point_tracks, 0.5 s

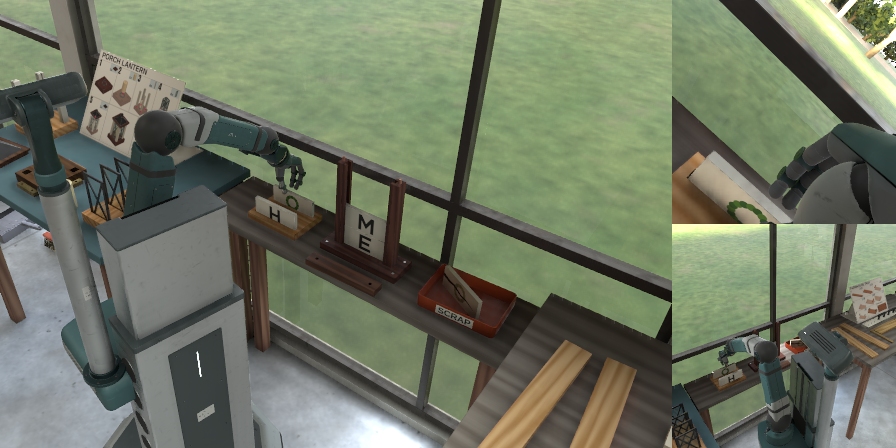R -137 -108 1850, -3 81 59, 60 -46 65, 23, tips 15 28 124, 21 65 125, 4 66 125. Base. Camera 1118, 3 -80 -59
0: (287.6, 150.1, 1.780)
1: (283.3, 189.1, 1.836)
2: (292.8, 183.0, 1.864)
3: (0.015, 0.028, 0.124)
4: (0.021, 0.065, 0.125)
5: (0.004, 0.066, 0.125)
base: (0.000, 0.000, 0.000)

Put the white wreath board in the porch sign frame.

0: (292.2, 163.3, 1.822)
1: (287.8, 201.1, 1.878)
2: (297.5, 194.5, 1.908)
3: (0.015, 0.027, 0.125)
4: (0.021, 0.067, 0.125)
5: (0.004, 0.067, 0.126)
